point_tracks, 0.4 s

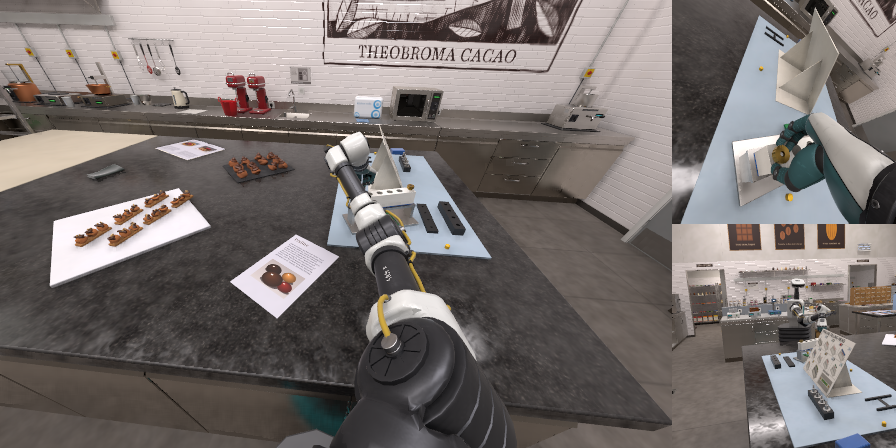R 84 -125 859, -3 81 58, 44 -51 74, 26, tips 16 27 123, 24 68 125, 6 68 125, -10 41 59, -22 40 53. Base. Head -58 34. Camera 563, 3 -81 -58
0: (360.0, 159.8, 0.789)
1: (354.8, 192.8, 0.842)
2: (359.2, 188.0, 0.876)
3: (0.016, 0.027, 0.123)
4: (0.024, 0.068, 0.125)
5: (0.006, 0.068, 0.125)
6: (-0.010, 0.041, 0.059)
7: (-0.022, 0.040, 0.053)
base: (0.000, 0.000, 0.000)
head: (-1.016, 0.599)

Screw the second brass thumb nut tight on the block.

0: (360.1, 159.6, 0.788)
1: (358.9, 193.0, 0.840)
2: (355.3, 187.4, 0.877)
3: (0.016, 0.026, 0.123)
4: (0.024, 0.067, 0.125)
6: (-0.010, 0.041, 0.060)
7: (-0.021, 0.040, 0.053)
base: (0.000, 0.000, 0.001)
